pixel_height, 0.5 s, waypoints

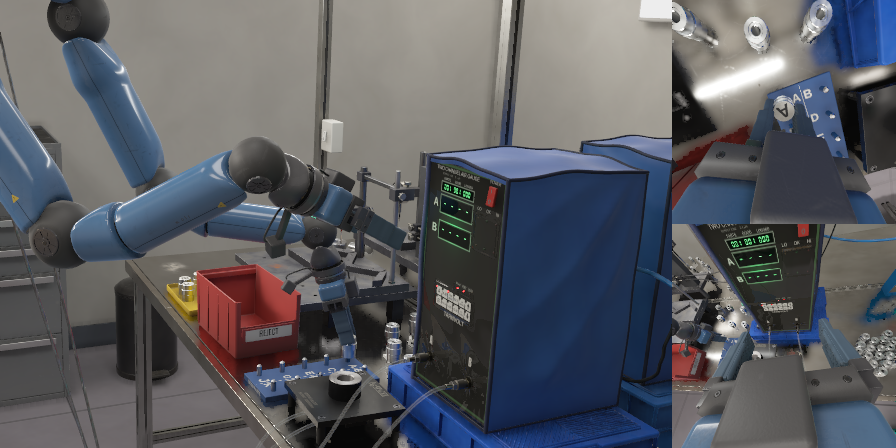R 68 309 1215, 73 49 49, 56 0 -83, 94. L 49 638 1633, 30 95 -3, -8 0 -100, 29. Base. Camera 707, 1 24 97, 100 -4 0

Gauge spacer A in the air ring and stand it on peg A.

R373229398 L346340057500500500471 B500500500
